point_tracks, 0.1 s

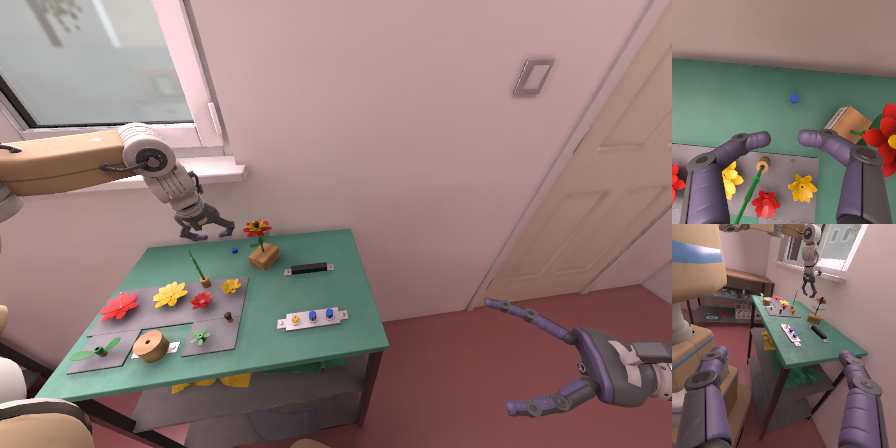R 261 194 348, -94 1 35, 23 -73 65, 126, tips 0 -74 146, 0 74 147. L -347 38 639, -10 51 85, 96 -17 22, 27, tips 0 22 130, 0 -21 131. Base. Camera 531, 0 -80 -60
0: (608.7, 364.2, 0.306)
1: (516.9, 406.9, 0.301)
2: (492.9, 302.8, 0.395)
3: (0.000, -0.074, 0.146)
4: (0.000, 0.074, 0.147)
10: (195.2, 213.3, 0.537)
11: (222.2, 234.8, 0.645)
12: (204.3, 237.9, 0.634)
13: (0.000, 0.022, 0.130)
14: (0.000, -0.021, 0.131)
base: (0.000, 0.000, 0.000)

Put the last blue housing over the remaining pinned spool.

0: (608.2, 363.8, 0.306)
1: (516.5, 406.5, 0.301)
2: (492.6, 302.6, 0.395)
10: (205.7, 218.2, 0.583)
11: (229.6, 237.1, 0.691)
12: (213.2, 239.6, 0.682)
13: (0.000, 0.023, 0.130)
